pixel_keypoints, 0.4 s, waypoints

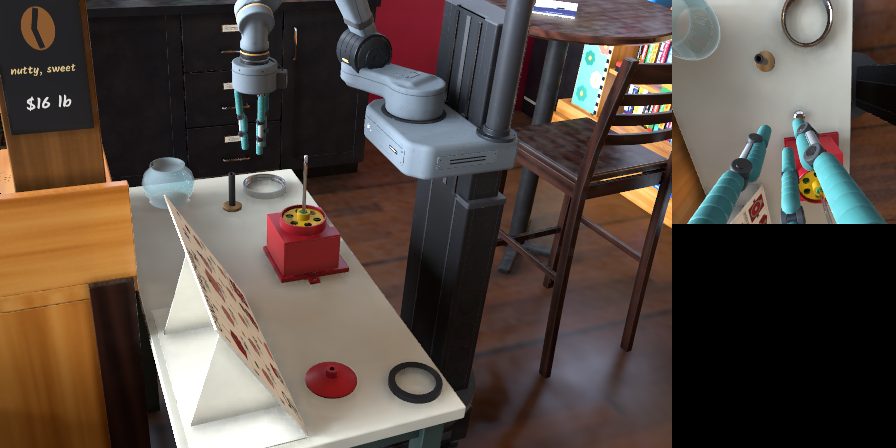R -187 -186 1686, -5 87 50, 55 -39 74, 34. Camera 920, 6 -86 -50

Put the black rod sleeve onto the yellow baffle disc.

R395346573388417572402408569
